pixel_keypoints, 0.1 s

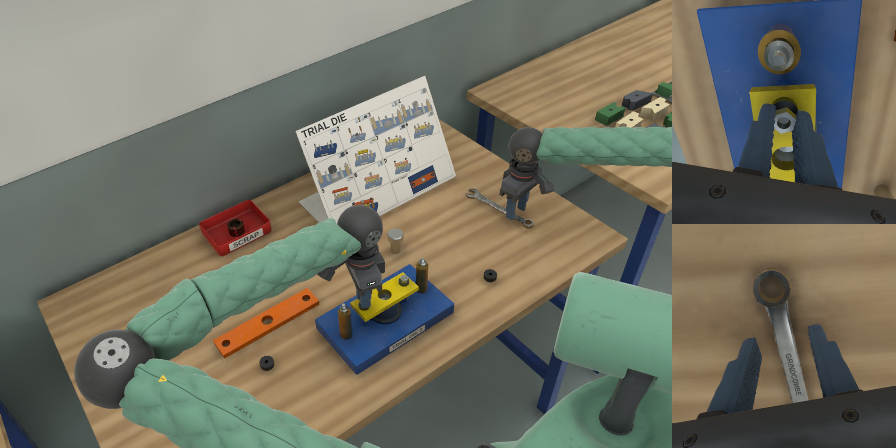R 475 -37 1642, 6 73 68, -74 49 -46, 40. L 59 159 1334, 6 73 68, -31 -63 71, 16. Base. Camera 1147, -7 -73 -68

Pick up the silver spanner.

R684431506683475505671491505 L524551501526604497526615505 B500500500
